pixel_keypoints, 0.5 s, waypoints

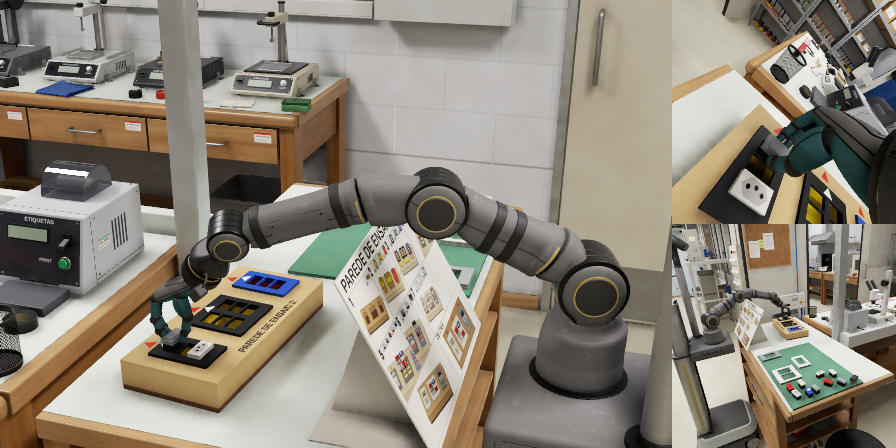R -263 179 1443, 0 93 38, -91 -16 39, 19, tips 12 23 104, 17 54 105, 3 55 105. Base. Camera 793, 0 -93 -38

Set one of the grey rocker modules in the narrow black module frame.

R332563500349667499326659500t500497500i500503500m500503500 B500500500
